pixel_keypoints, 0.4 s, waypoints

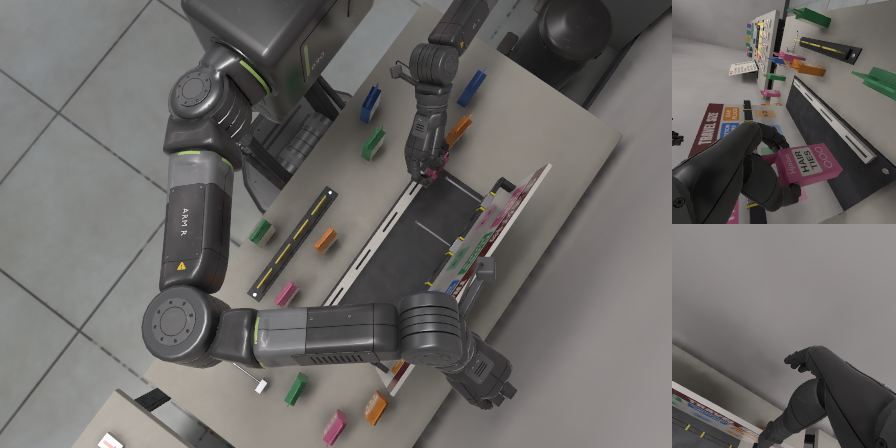R 200 195 813, -1 13 99, 81 59 -7, 96, tips 15 -12 123, 21 106 124, 4 106 125, -13 107 122, -28 104 102. L 208 -123 1141, 51 48 71, 60 -79 11, 50, tips 15 -15 124, 24 -80 125, 7 -80 125, -11 -43 56, -22 -42 51. Base. Camera 1302, 0 -13 -99

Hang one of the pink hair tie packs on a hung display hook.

R655710500600660500664730500 L574374496605408496591441497t501486498i499507499m500507499r500500500l501501501 B500500500
